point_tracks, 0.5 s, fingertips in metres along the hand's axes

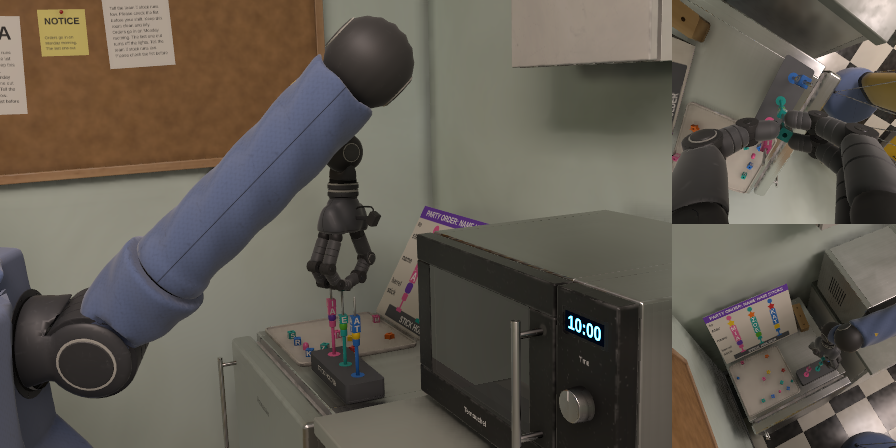R 16 124 1536, 1 99 14, -70 11 -71, 7, tips 0 -17 159, 15 9 159, -15 16 160. Base. Camera 597, -5 -98 -18
0: (342.5, 225.7, 1.520)
1: (348.0, 285.8, 1.545)
2: (338.5, 288.1, 1.527)
3 thumb: (0.000, -0.017, 0.159)
4 index: (0.015, 0.009, 0.159)
5 middle: (-0.015, 0.016, 0.160)
base: (0.000, 0.000, 0.000)

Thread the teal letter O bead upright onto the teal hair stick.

0: (342.5, 234.4, 1.522)
1: (347.5, 294.4, 1.547)
2: (339.2, 296.5, 1.531)
3 thumb: (0.000, -0.014, 0.157)
4 index: (0.015, 0.010, 0.159)
5 middle: (-0.015, 0.012, 0.159)
